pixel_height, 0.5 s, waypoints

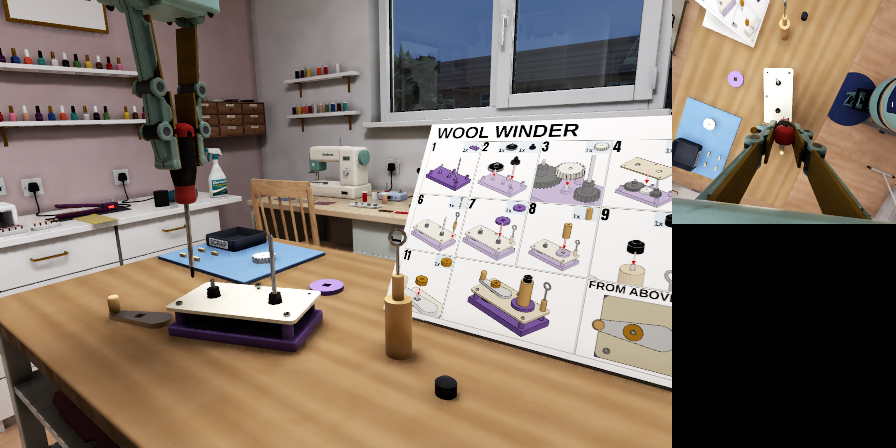R -200 20 558, 0 100 0, -42 0 -91, 31. Base. Camera 270, -1 22 98, 100 4 0

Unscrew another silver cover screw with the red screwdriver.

R164155242500590500470 B499500500
